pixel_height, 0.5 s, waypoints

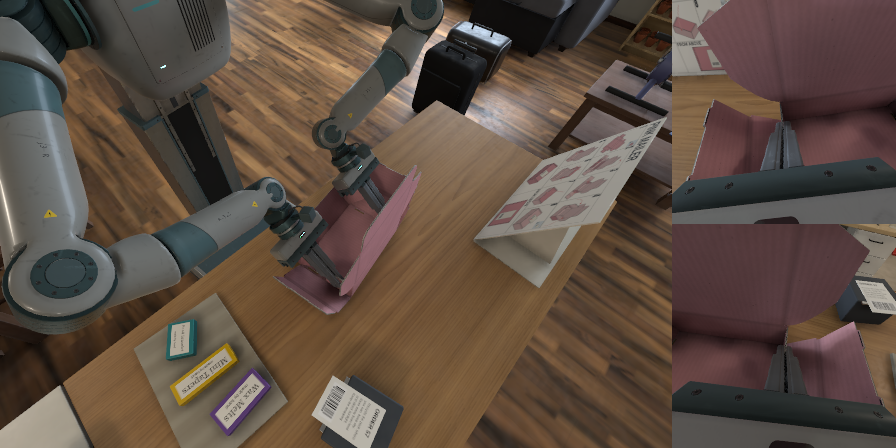R 16 693 276, 59 70 -41, -57 0 -82, 2. L 146 693 466, 59 69 -41, -57 0 -82, 2. Base. Camera 740, 2 85 53, 100 -2 0

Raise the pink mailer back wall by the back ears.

R336281038500500500498 L384213047500500500540 B500500500
